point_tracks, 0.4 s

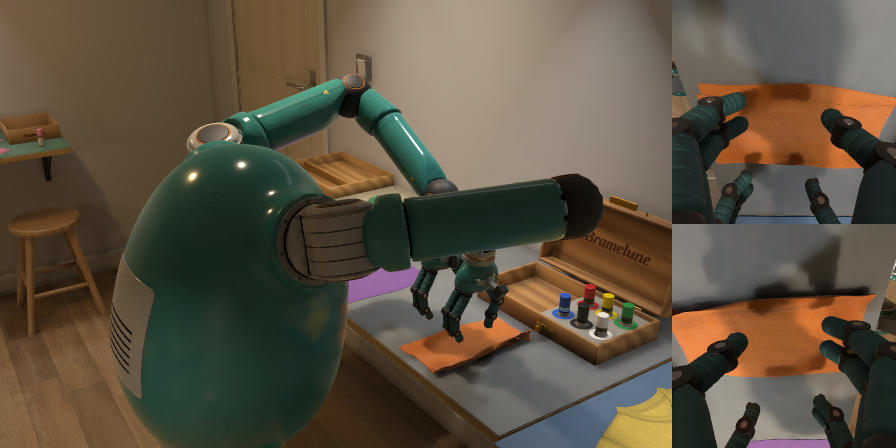R 267 200 1423, 0 91 42, -87 21 -44, 63, tips 0 -40 146, 12 40 147, -12 39 147. L 219 168 1506, 5 94 34, 88 -21 43, 64, tips 0 41 146, 12 -40 147, -12 -39 147. Base. Camera 796, -2 -93 -37
0: (476.4, 271.6, 1.373)
1: (487.9, 319.9, 1.442)
2: (454.4, 331.2, 1.405)
3: (0.000, -0.040, 0.146)
4: (0.012, 0.040, 0.147)
5: (-0.012, 0.039, 0.147)
10: (440.7, 250.4, 1.465)
11: (457.3, 299.1, 1.524)
12: (424.4, 309.3, 1.488)
13: (0.000, 0.041, 0.146)
14: (0.012, -0.040, 0.147)
15: (-0.012, -0.039, 0.147)
base: (0.000, 0.000, 0.000)

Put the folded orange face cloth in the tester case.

0: (479.1, 284.9, 1.392)
1: (491.2, 333.1, 1.457)
2: (458.0, 344.5, 1.420)
3: (0.000, -0.041, 0.146)
5: (-0.012, 0.040, 0.147)
10: (443.9, 263.1, 1.486)
11: (461.8, 313.0, 1.535)
12: (429.9, 323.0, 1.496)
